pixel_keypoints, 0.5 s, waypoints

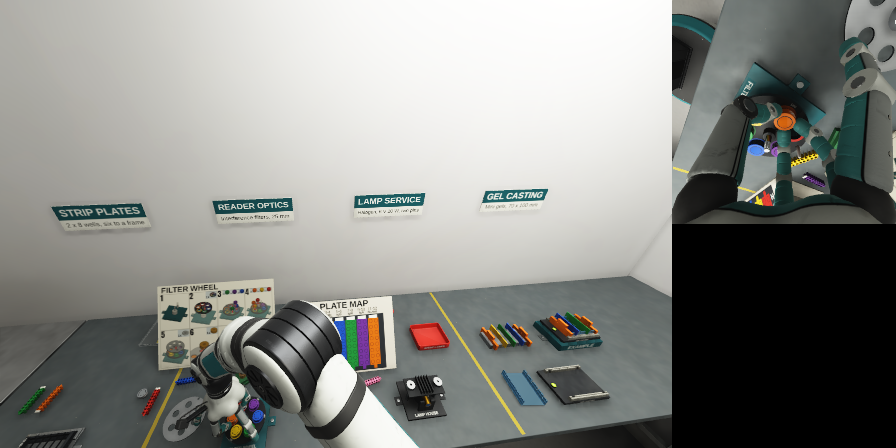R -304 563 680, 0 89 45, 20 -44 88, 21, tips 0 -17 145, 90 -29 145, 11 16 146, -11 15 146, -89 -29 145. Base. Head -6 27. Camera 1714, 0 -89 -45

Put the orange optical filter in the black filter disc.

R387752501393795511399779492t500512494i500500500m492489493r507490494l500500500 B500500500
